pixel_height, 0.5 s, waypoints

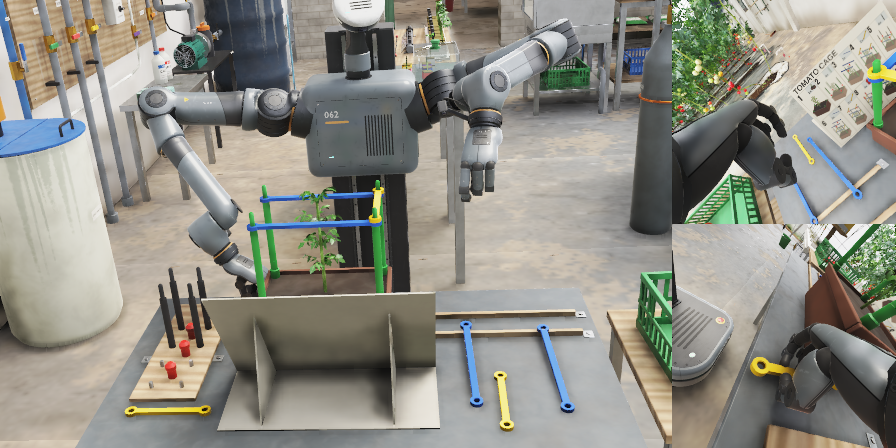R -261 897 1587, 0 100 0, 96 0 -28, 0, tips 16 34 106, 25 57 109, 6 44 69, -13 41 61. L 225 559 1341, 0 100 0, 26 0 97, 14, tips 17 -25 108, 26 -68 109, 6 -44 75, -13 -41 67. Base. Camera 910, -3 40 91, 100 8 0

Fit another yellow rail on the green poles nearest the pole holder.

R257294033501500499499t503512495i499488492m500500495r500501496 L472197351500500500501t500501500i500500501m500500500r500500500 B500500500
